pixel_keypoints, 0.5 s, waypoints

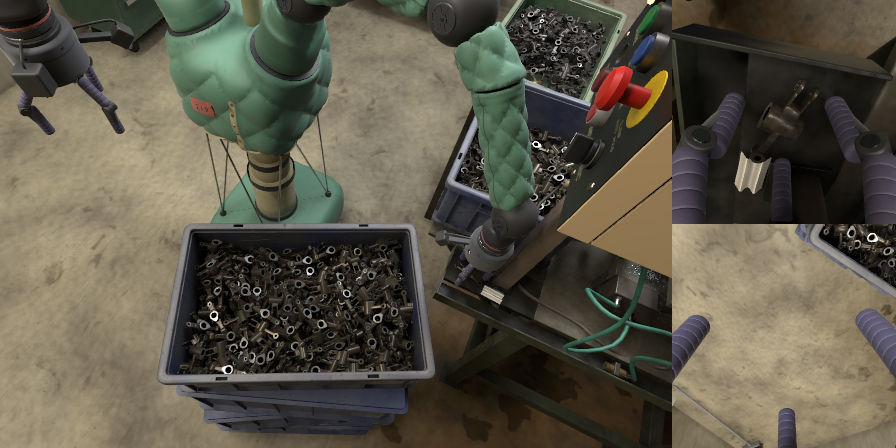R -374 -162 625, -4 49 87, 89 41 -20, 102. L 304 108 932, -4 50 87, -20 -85 48, 63. Camera 871, 4 -50 -87

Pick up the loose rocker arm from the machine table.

R211239500226319500287362500 L650536506627558495634583516
